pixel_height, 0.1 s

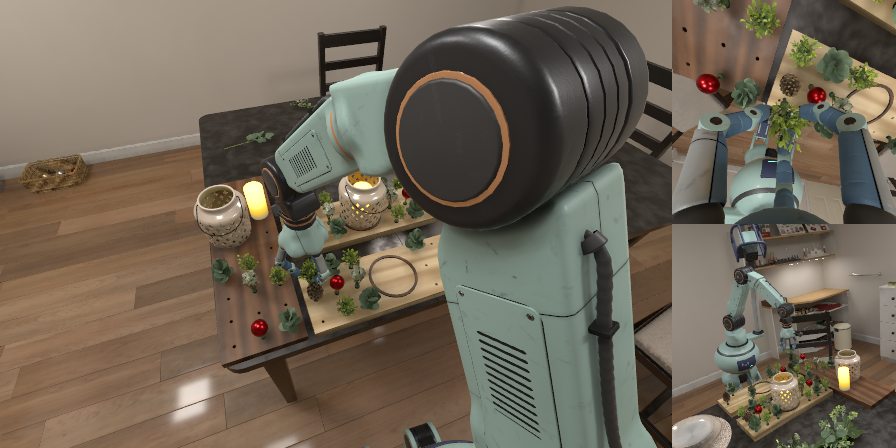R -58 555 367, 5 100 -5, 98 -4 18, 40, tips 0 -27 146, 24 14 146, -25 15 146. Base. Head -18 48. Camera 736, 0 74 67, 100 0 0

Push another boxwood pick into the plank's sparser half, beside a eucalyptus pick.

R333265182500501500485t500512496i483492493m517490493
